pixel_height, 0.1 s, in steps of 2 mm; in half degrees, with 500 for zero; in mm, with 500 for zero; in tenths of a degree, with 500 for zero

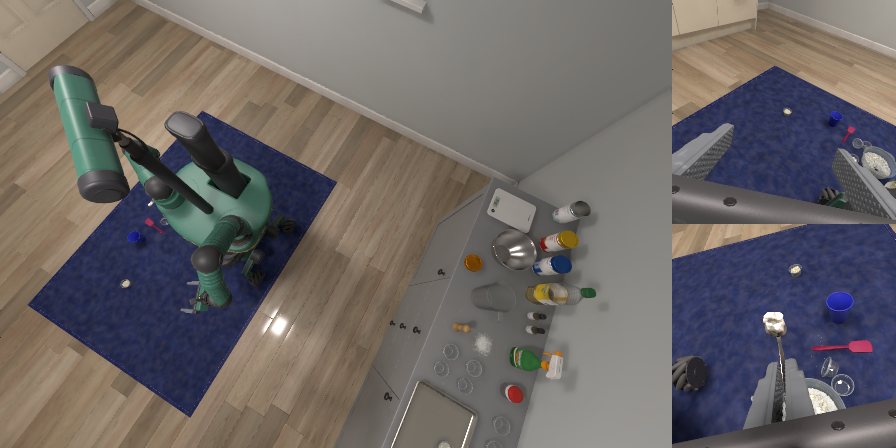R -1124 1624 707, -22 70 -67, -93 6 37, 6. L -647 1301 32, -84 53 5, 7 1 100, 110. Base. Camera 2012, 4 95 29, 100 -4 0

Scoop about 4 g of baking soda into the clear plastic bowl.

R164192173503504499494 L187296356 B500500500
